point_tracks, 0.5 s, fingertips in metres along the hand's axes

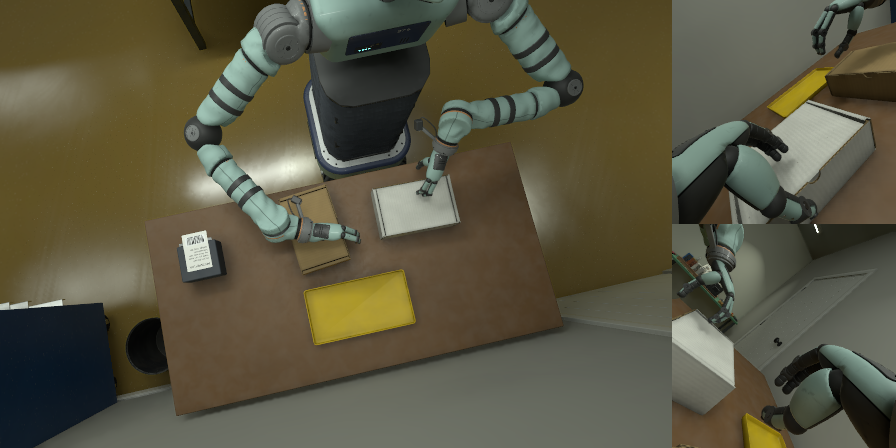R 37 35 1127, 61 25 75, 77 3 -63, 25, tips 13 21 104, 18 58 105, 3 59 105. L 229 -122 1187, -29 22 93, -1 -97 23, 59, tips 13 -3 104, 17 -75 106, 3 -74 106. Base. Camera 1975, 0 -14 -99
0: (319.9, 224.7, 1.037)
1: (342.2, 235.9, 1.141)
2: (356.1, 236.7, 1.113)
3 thumb: (0.013, 0.021, 0.104)
4 index: (0.018, 0.058, 0.105)
5 middle: (0.003, 0.059, 0.105)
10: (441.5, 163.3, 1.076)
11: (418.1, 164.8, 1.196)
12: (419.5, 192.3, 1.179)
13 thumb: (0.013, -0.003, 0.104)
14 index: (0.017, -0.075, 0.106)
15 middle: (0.003, -0.074, 0.106)
base: (0.000, 0.000, 0.000)

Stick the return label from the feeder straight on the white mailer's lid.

0: (275.1, 213.2, 1.066)
1: (305.2, 230.1, 1.158)
2: (314.6, 234.4, 1.122)
3 thumb: (0.013, 0.020, 0.104)
4 index: (0.018, 0.059, 0.105)
5 middle: (0.004, 0.059, 0.105)
10: (443.9, 166.2, 1.057)
11: (425.3, 169.6, 1.179)
12: (419.6, 188.0, 1.166)
13 thumb: (0.012, -0.016, 0.104)
14 index: (0.017, -0.063, 0.105)
15 middle: (0.003, -0.063, 0.105)
